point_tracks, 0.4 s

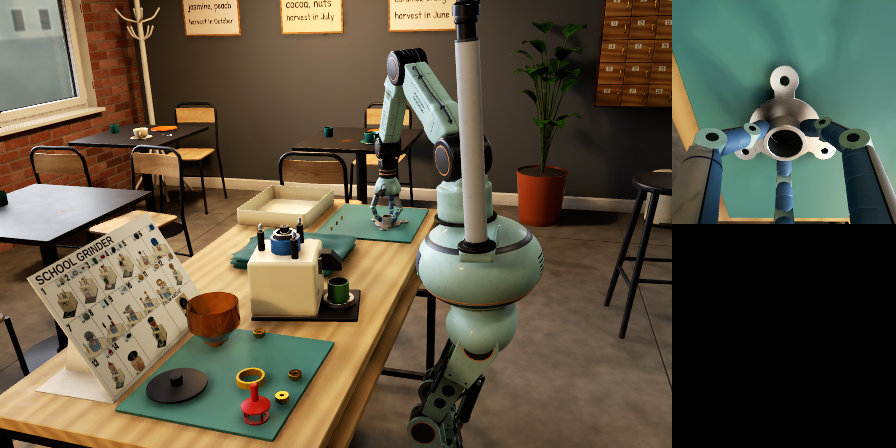R 184 -24 2197, 4 94 33, -67 -22 71, 40, tips 0 -26 146, 24 14 146, -25 15 146. Base. Camera 738, -3 -94 -33
0: (386.7, 183.6, 2.158)
1: (393.2, 218.1, 2.176)
2: (381.0, 214.5, 2.218)
3: (0.000, -0.026, 0.146)
4: (0.024, 0.014, 0.146)
5: (-0.025, 0.015, 0.146)
base: (0.000, 0.000, 0.000)

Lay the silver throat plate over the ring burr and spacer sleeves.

0: (386.0, 175.1, 2.142)
1: (391.0, 209.5, 2.166)
2: (381.7, 206.8, 2.198)
3: (0.000, 0.000, 0.132)
4: (-0.008, -0.005, 0.124)
5: (0.008, -0.004, 0.125)
